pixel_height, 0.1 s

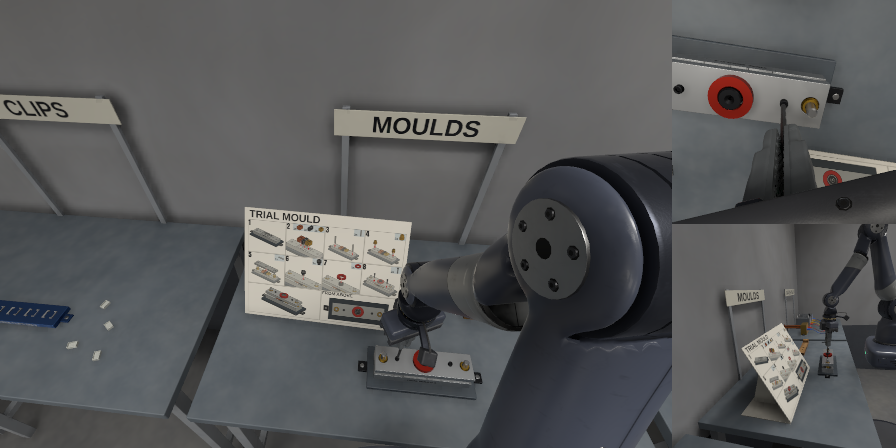R 142 642 312, -1 100 5, -94 1 -34, 4. Base. Camera 796, 0 69 72, 100 0 0

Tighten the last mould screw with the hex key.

R402340153500441500496 B500500500
